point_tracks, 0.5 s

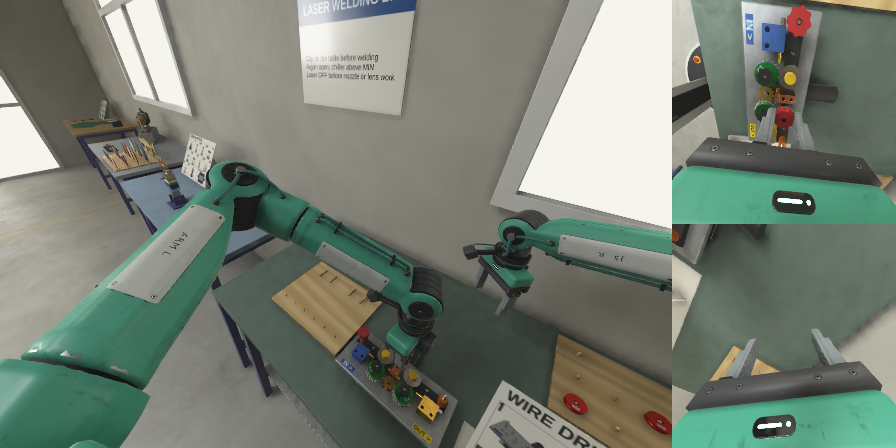R 394 185 620, 1 84 55, -11 -55 83, 78. L 154 298 546, 0 84 54, 73 -37 57, 25. Base. Camera 687, 0 -84 -55
0: (506.7, 260.2, 0.554)
1: (501.9, 311.7, 0.579)
2: (477.3, 281.1, 0.660)
10: (412.4, 322.3, 0.481)
11: (408.9, 348.3, 0.559)
12: (397.6, 362.1, 0.533)
base: (0.000, 0.000, 0.000)

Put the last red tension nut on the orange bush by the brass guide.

0: (506.8, 260.2, 0.553)
1: (501.9, 311.7, 0.579)
2: (477.4, 281.1, 0.660)
10: (462.6, 353.4, 0.433)
11: (450.1, 378.9, 0.508)
12: (441.8, 392.0, 0.488)
